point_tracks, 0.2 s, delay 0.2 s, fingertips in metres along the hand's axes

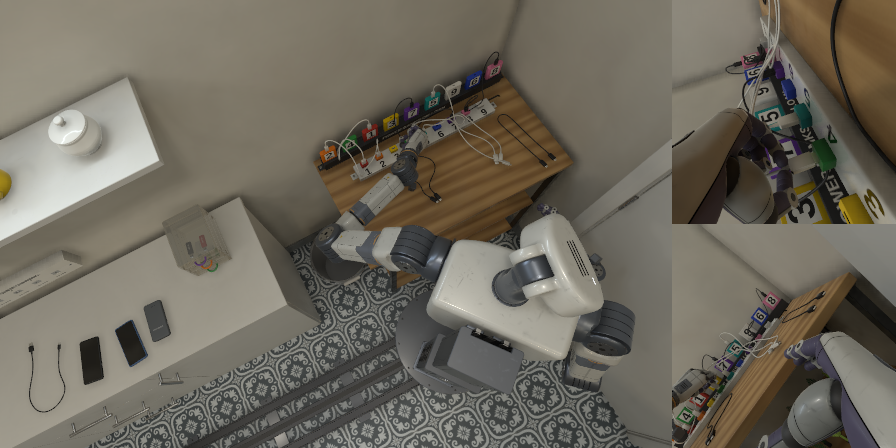R 668 -6 1412, -91 -34 22, 39 -89 23, 96, tips 15 -12 123, 21 106 124, 4 106 125, -13 107 122, -28 104 102. L 254 -323 1522, -33 -61 72, -89 46 -2, 0, tips 17 -36 106, 19 -54 109, 7 -43 74, -10 -40 66, -21 -39 60. Base. Camera 2256, -13 -31 -94
0: (574.2, 233.8, 1.386)
1: (531.7, 236.8, 1.399)
2: (541.6, 205.6, 1.425)
3 thumb: (0.015, -0.012, 0.123)
4 index: (0.021, 0.106, 0.124)
5 middle: (0.004, 0.106, 0.125)
6 ring: (-0.013, 0.107, 0.122)
7 little: (-0.028, 0.104, 0.102)
10: (422.2, 148.8, 1.436)
11: (403.8, 133.9, 1.522)
12: (408.7, 131.3, 1.523)
13 thumb: (0.017, -0.036, 0.106)
14 index: (0.019, -0.054, 0.109)
15 middle: (0.007, -0.043, 0.074)
16 ring: (-0.010, -0.040, 0.066)
17 little: (-0.021, -0.039, 0.060)
base: (0.000, 0.000, 0.000)

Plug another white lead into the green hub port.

0: (574.1, 233.6, 1.386)
1: (531.5, 236.7, 1.400)
2: (541.5, 205.5, 1.426)
10: (421.1, 150.8, 1.449)
11: (402.7, 136.1, 1.536)
12: (407.7, 133.5, 1.536)
13 thumb: (0.020, -0.054, 0.094)
14 index: (0.023, -0.035, 0.094)
15 middle: (0.007, -0.043, 0.070)
16 ring: (-0.010, -0.040, 0.062)
17 little: (-0.021, -0.039, 0.056)
